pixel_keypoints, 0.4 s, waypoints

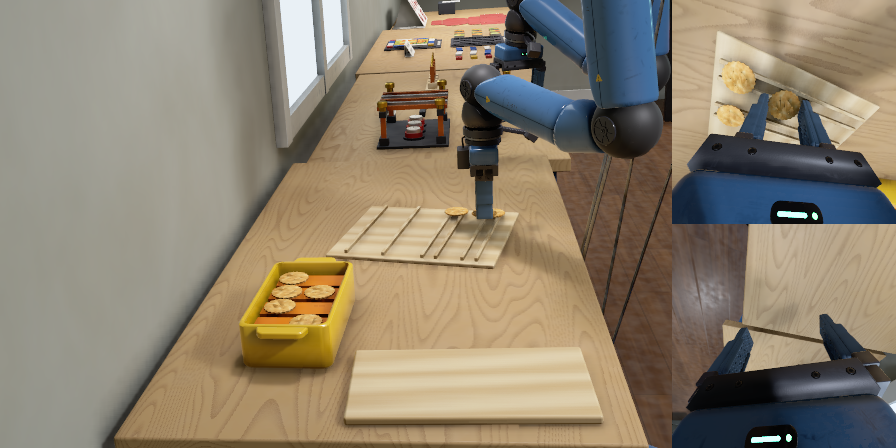R 396 -277 1912, 0 91 43, -94 14 -30, 94. L 270 -30 1570, 7 94 33, -12 34 -93, 43. Base. Camera 568, -7 -94 -33

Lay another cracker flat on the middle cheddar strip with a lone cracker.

R681233500 L633365475635470477634455474 B500500500
